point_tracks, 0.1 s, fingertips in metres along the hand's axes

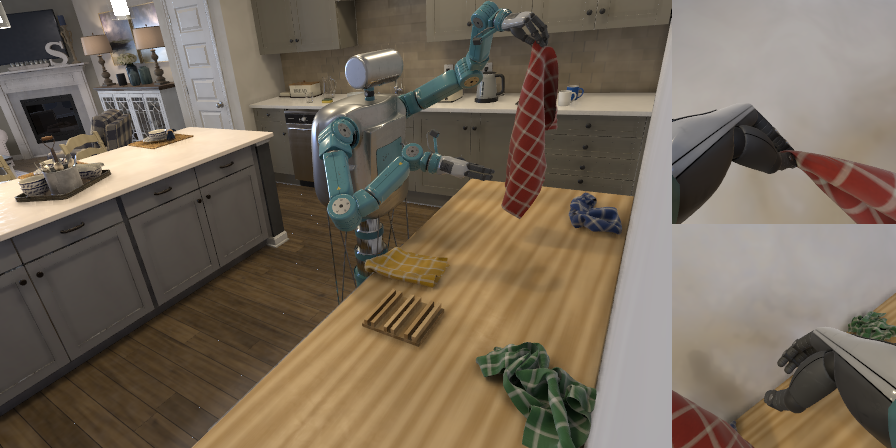R 452 -163 1296, 96 10 24, 18 40 -90, 40, tips 15 20 124, 21 75 125, 4 74 126. L 610 -537 1271, 64 76 -7, -11 17 98, 0, tips 14 -37 126, 17 -51 126, 3 -48 126. Base. Camera 1616, -11 -90 -43
0: (448.4, 164.0, 1.267)
1: (479.1, 166.6, 1.323)
2: (488.9, 172.2, 1.269)
3 thumb: (0.015, 0.020, 0.124)
4 index: (0.021, 0.075, 0.125)
5 middle: (0.004, 0.074, 0.126)
10: (512.9, 13.3, 1.279)
11: (537.9, 44.7, 1.281)
12: (541.8, 40.8, 1.261)
13 thumb: (0.014, -0.037, 0.126)
14 index: (0.017, -0.051, 0.126)
15 middle: (0.003, -0.048, 0.126)
base: (0.000, 0.000, 0.000)

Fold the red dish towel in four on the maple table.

0: (448.1, 164.2, 1.266)
1: (478.7, 166.5, 1.323)
2: (488.6, 172.2, 1.270)
5 middle: (0.004, 0.074, 0.125)
10: (512.5, 13.1, 1.281)
11: (537.1, 44.8, 1.282)
12: (540.9, 40.9, 1.262)
13 thumb: (0.017, -0.064, 0.115)
14 index: (0.020, -0.035, 0.119)
15 middle: (0.005, -0.040, 0.121)
